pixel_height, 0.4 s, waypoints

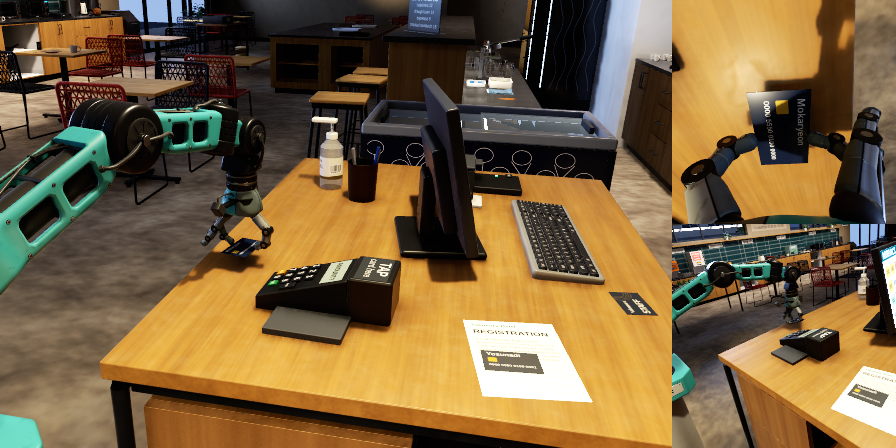R -173 484 1136, 0 100 0, -93 0 36, 47, tips 0 -33 108, 19 79 115, 0 28 109, -19 87 107. Camera 517, 1 36 93, 100 -2 0

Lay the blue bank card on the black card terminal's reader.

R294232098507524496485t500512496i500503497m500484493r500499500
